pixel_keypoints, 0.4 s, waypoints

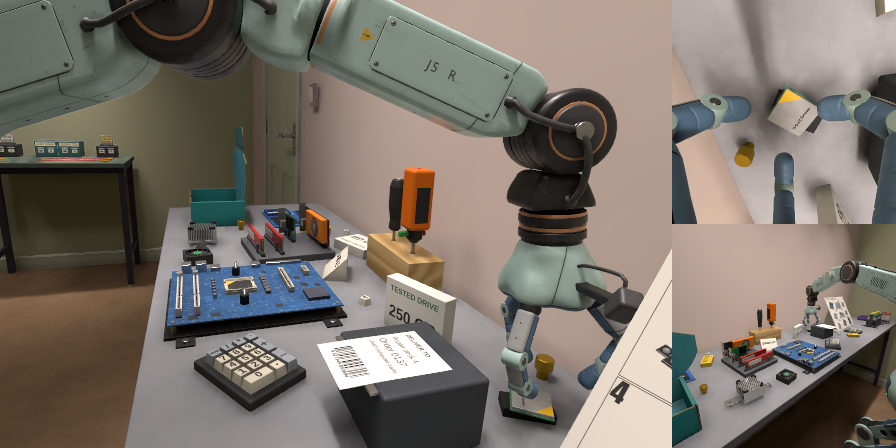R 221 160 430, 7 98 20, -93 -1 37, 58, tips 0 -37 139, 32 19 138, -32 19 138. Base. Camera 303, 4 -97 -25

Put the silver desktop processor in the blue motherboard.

R711610521752777519667758522t500500500i500500500m500500500 B500500500
